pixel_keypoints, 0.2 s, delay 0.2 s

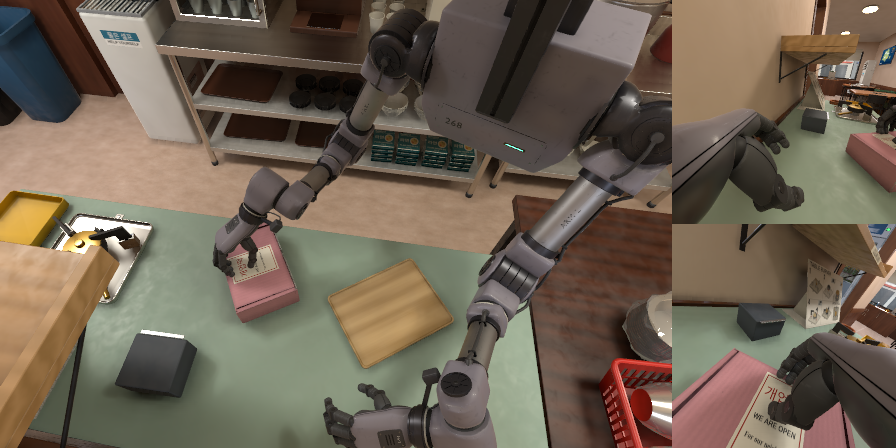R -235 106 884, 3 76 65, -91 29 -29, 33, tips 15 23 124, 23 70 126, 5 71 125, -13 70 121, -33 71 109. L 21 327 677, -45 -3 89, 86 -28 43, 56, tips 15 -11 125, 24 -82 126, 5 -82 125, -14 -82 122, -36 -83 109. Base. Camera 885, 0 -56 -83

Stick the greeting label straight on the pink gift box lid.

R389490451418539460385556452t500487500i501513500m500514500r499515500l498511500 L547810500529742502492773498t500500500i500499500m500501500r500500500l500500500 B500500500
